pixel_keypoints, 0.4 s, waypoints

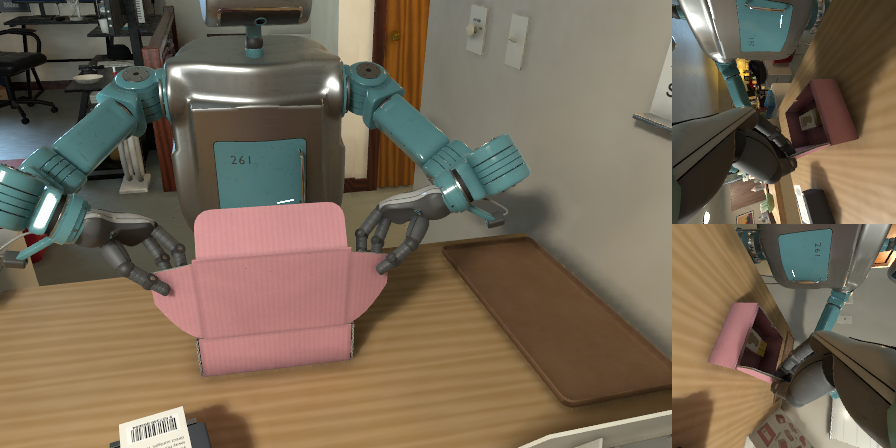R -233 82 721, 63 78 6, 45 -42 79, 1, tips 15 38 122, 20 51 124, 4 56 124. L 60 59 770, -48 87 -13, 75 33 -57, 1, tips 15 -37 122, 21 -49 124, 4 -57 124. Base. Camera 593, 1 -88 -47

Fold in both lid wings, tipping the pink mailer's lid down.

R291471528333581520342572513t503521491i499483491m501493496 L562444519537552516528548510t504472486i498521489m501512495
